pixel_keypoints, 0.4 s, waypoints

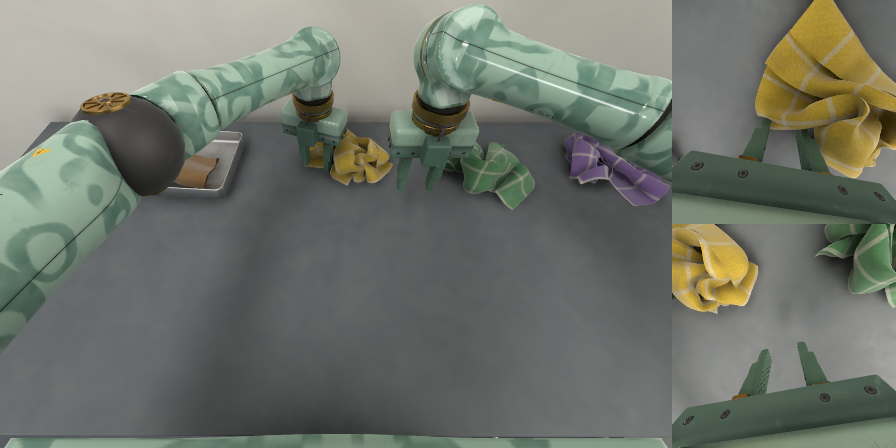R 132 -71 505, 0 57 82, 100 0 0, 38. L -40 -130 630, -1 57 82, 94 28 -18, 36. Base. Head 0 55. Camera 1318, 0 -57 -82

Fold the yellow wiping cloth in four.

R597344499 L477333507492412507470403505 B500500500
